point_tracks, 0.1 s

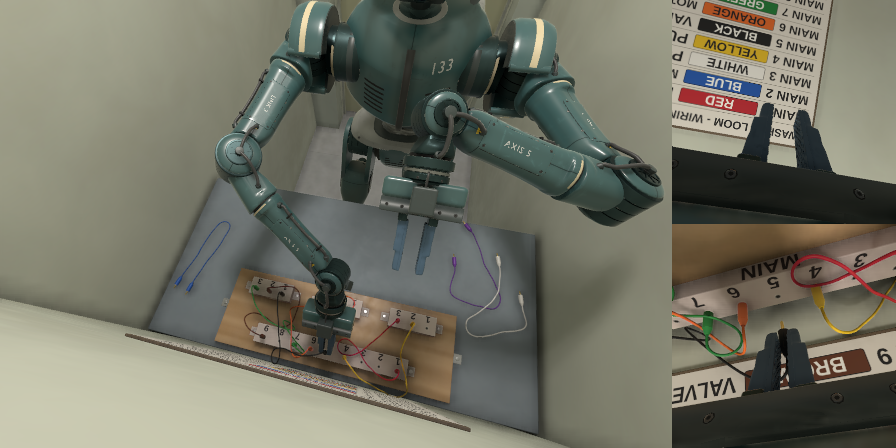R -24 291 758, -9 88 47, 97 18 -17, 9. L 106 58 471, -15 97 17, 97 18 -17, 22. Base. Camera 906, -6 -43 -90
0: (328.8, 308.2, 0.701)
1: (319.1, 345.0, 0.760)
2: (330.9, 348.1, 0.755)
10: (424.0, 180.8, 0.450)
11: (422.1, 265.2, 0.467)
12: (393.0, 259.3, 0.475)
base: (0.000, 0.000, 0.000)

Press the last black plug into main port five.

0: (329.6, 309.5, 0.721)
1: (321.2, 346.3, 0.778)
2: (329.2, 348.4, 0.774)
10: (424.0, 180.7, 0.450)
11: (422.0, 265.2, 0.468)
12: (393.0, 259.3, 0.475)
